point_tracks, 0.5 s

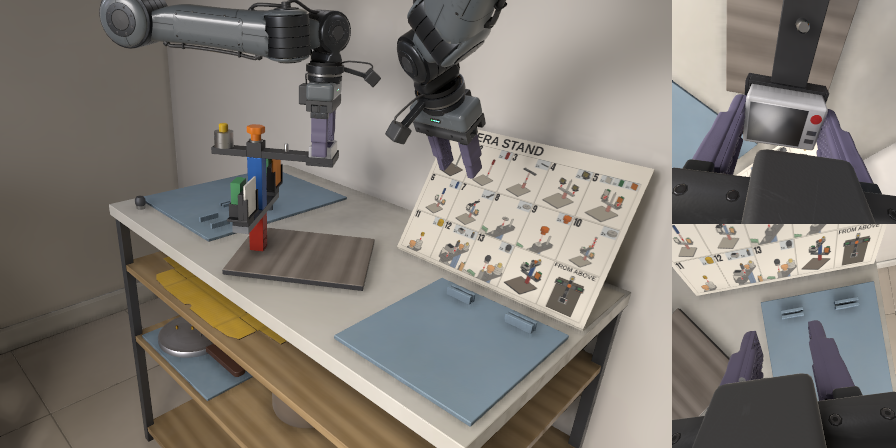R 197 -97 840, 35 65 68, 69 31 -65, 43. L -25 -152 1017, -3 92 40, 18 -39 90, 62. Base. Camera 511, 4 -92 -39
0: (442.5, 102.0, 0.759)
1: (442.1, 158.0, 0.861)
2: (475.3, 167.2, 0.820)
10: (323.8, 81.0, 0.970)
11: (326.3, 139.4, 1.055)
12: (317.8, 150.1, 0.980)
base: (0.000, 0.000, 0.000)

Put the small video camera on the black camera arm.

0: (442.3, 101.9, 0.760)
1: (442.0, 157.8, 0.861)
2: (475.1, 167.0, 0.820)
10: (324.3, 80.8, 0.972)
11: (325.7, 139.4, 1.054)
12: (319.2, 149.1, 0.988)
